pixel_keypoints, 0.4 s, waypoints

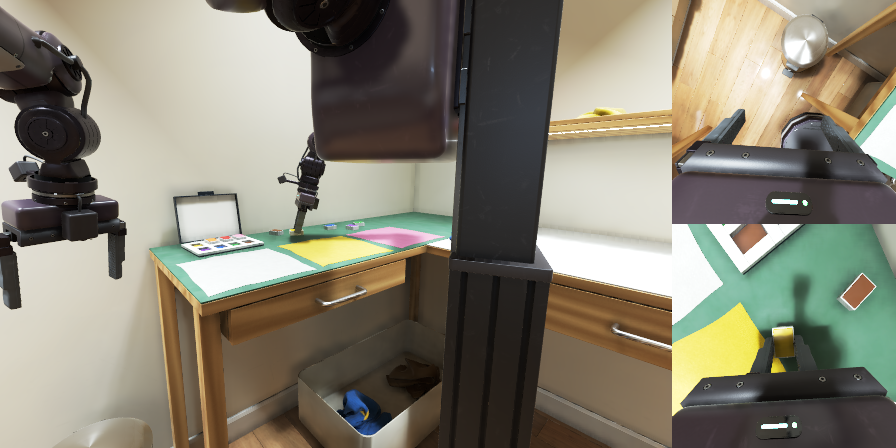R -127 15 1019, -26 96 11, -22 -17 96, 29. L -381 84 441, -16 96 24, 44 -15 89, 110. Base. Camera 1031, 0 -99 -17

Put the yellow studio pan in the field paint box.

R458441473449496482449493474 L231464499 B500500500
